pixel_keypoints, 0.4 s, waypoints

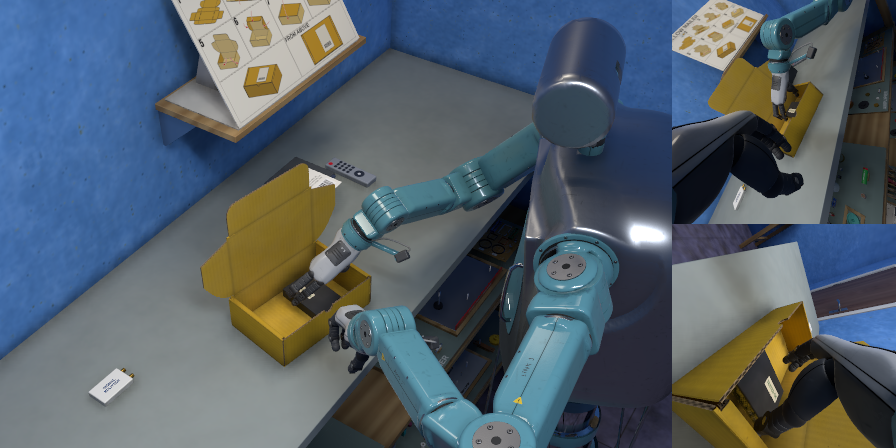R -42 119 1754, -35 43 83, -70 46 -54, 86, tips 15 -2 124, 21 101 126, 4 96 126. L 20 219 1499, -17 71 68, 34 69 -64, 34, tips 15 -22 124, 21 -72 126, 4 -71 125. Base. Camera 2138, -1 -76 -65

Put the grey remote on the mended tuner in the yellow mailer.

R513491492510515491473552493t500499500i500495500m500500500 L524624500517714499505673501t499501500i500500500m500500500 B500500500
